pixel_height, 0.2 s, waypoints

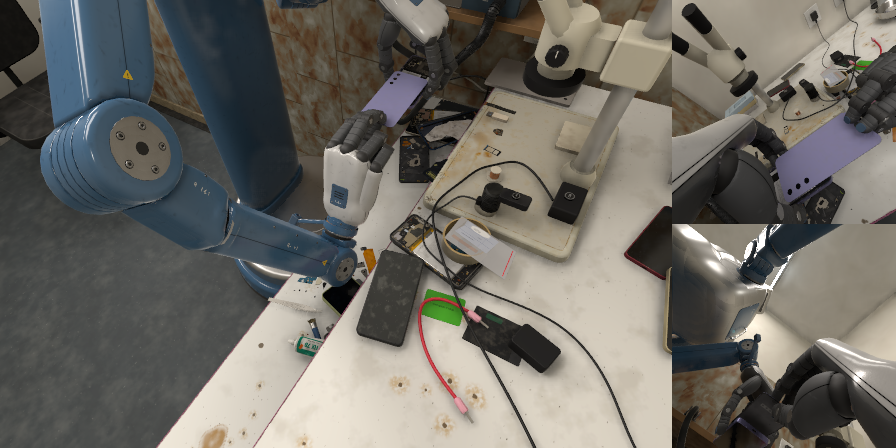R 25 533 625, 53 -14 84, -11 -99 -9, 0, tips 21 56 176, 33 75 177, 9 73 177, -14 60 80, -31 59 73. L 108 541 756, 0 100 0, -84 0 55, 70, tips 21 -20 177, 33 -112 178, 9 -111 178, -14 -61 79, -31 -60 72. Camera 797, -7 80 59, 100 9 0

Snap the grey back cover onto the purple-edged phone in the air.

R382111262499500501500t501511496i499495498m499494497r500500500l501500501 L410080257500500500485t502468494i499517498m500516496r500500500l501501500
